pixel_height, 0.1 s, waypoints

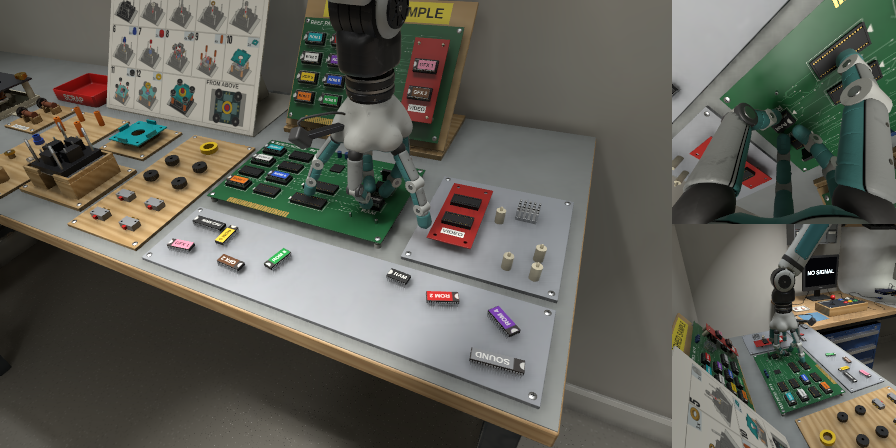R 25 376 519, 0 100 0, 49 0 87, 22, tips 0 -19 146, 89 -29 145, 12 15 146, -11 15 146, -89 -29 145. Camera 406, -5 64 77, 100 7 0

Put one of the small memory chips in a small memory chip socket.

R372188036500499500501t500500499i510497495m500501500r499501500l489496494
